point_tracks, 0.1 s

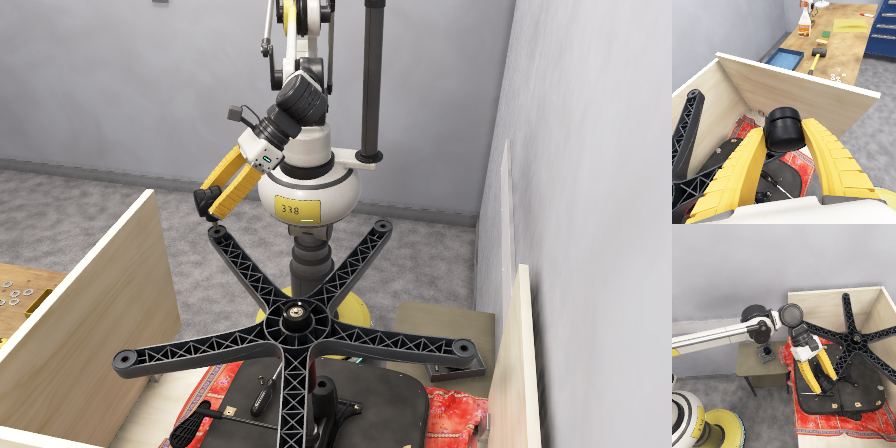R -237 -38 1127, -67 72 18, -39 -55 74, 53. Camera 1889, 0 -82 -57
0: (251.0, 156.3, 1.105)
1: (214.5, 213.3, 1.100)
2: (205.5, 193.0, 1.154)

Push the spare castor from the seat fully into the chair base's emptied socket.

0: (251.6, 157.7, 1.110)
1: (215.3, 213.5, 1.107)
2: (207.5, 196.5, 1.154)
